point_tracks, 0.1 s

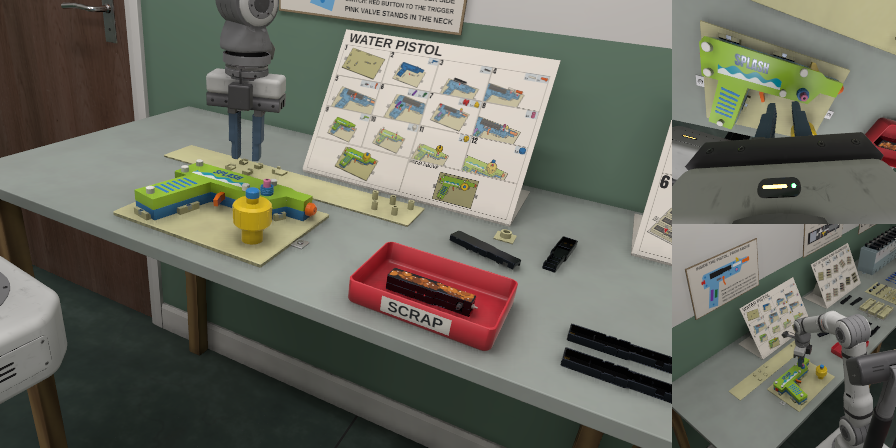R -142 -115 874, -8 89 44, 99 12 -7, 22. Base. Camera 397, 8 -89 -44
0: (245.9, 73.6, 0.821)
1: (232.6, 148.8, 0.875)
2: (258.4, 151.7, 0.872)
base: (0.000, 0.000, 0.000)

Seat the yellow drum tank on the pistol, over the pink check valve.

0: (246.0, 69.3, 0.801)
1: (218.7, 148.5, 0.842)
2: (271.8, 147.7, 0.865)
